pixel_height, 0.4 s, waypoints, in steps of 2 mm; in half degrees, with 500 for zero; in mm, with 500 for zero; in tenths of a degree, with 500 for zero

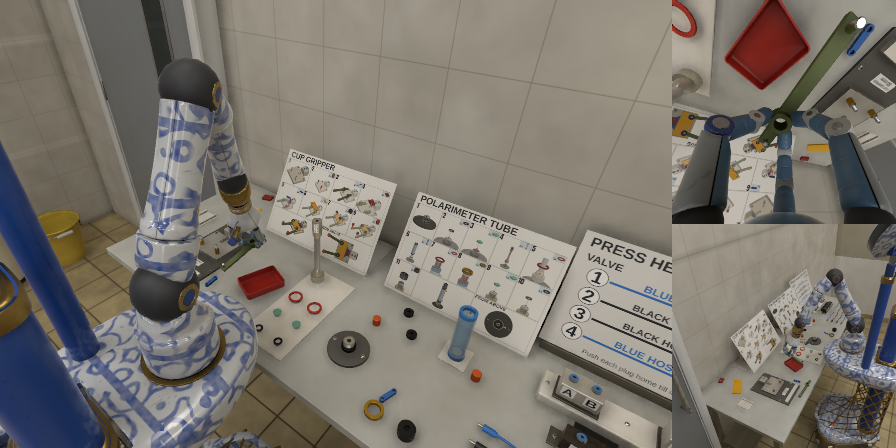R -230 692 913, 4 96 29, -78 -15 61, 18, tips 0 -23 146, 13 8 145, -11 7 144. Base. Camera 1631, 1 57 82, 100 -2 0

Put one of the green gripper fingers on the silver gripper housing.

R224234456484488503485t500524487i488479488m507486494 B500500500
